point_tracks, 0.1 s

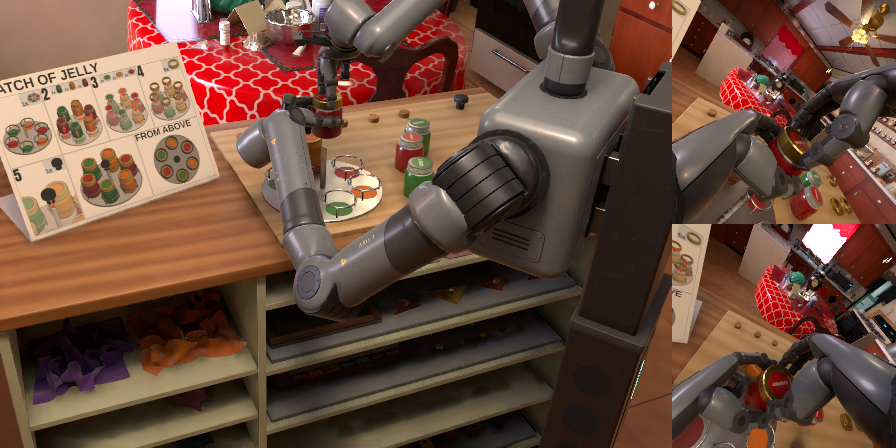R -14 -257 1590, -4 84 54, -12 -54 83, 50, tips 17 15 124, 27 83 125, 6 81 124, -14 43 56. L -16 -221 1614, 86 -5 51, 47 50 -73, 54, tips 18 -14 123, 27 -84 125, 6 -85 124, -14 -42 56. Base. Camera 870, 4 -84 -54
0: (330.5, 35.8, 1.525)
1: (330.0, 101.2, 1.561)
2: (326.1, 87.0, 1.619)
3: (0.017, 0.015, 0.124)
4: (0.027, 0.083, 0.125)
5: (0.006, 0.081, 0.124)
6: (-0.014, 0.043, 0.056)
10: (274.0, 112.7, 1.552)
11: (335.6, 121.3, 1.587)
12: (318.8, 106.8, 1.641)
13: (0.018, -0.014, 0.123)
14: (0.027, -0.084, 0.125)
15: (0.006, -0.085, 0.124)
16: (-0.014, -0.042, 0.056)
base: (0.000, 0.000, 0.000)

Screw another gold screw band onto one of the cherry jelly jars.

0: (329.6, 35.2, 1.524)
1: (323.3, 98.7, 1.567)
2: (331.3, 88.1, 1.612)
3: (0.020, 0.044, 0.116)
4: (0.026, 0.066, 0.123)
5: (0.006, 0.068, 0.121)
6: (-0.013, 0.043, 0.056)
10: (274.4, 112.6, 1.551)
11: (334.4, 119.7, 1.591)
12: (320.9, 108.1, 1.635)
13: (0.019, -0.042, 0.117)
14: (0.026, -0.069, 0.123)
15: (0.006, -0.071, 0.121)
16: (-0.014, -0.043, 0.056)
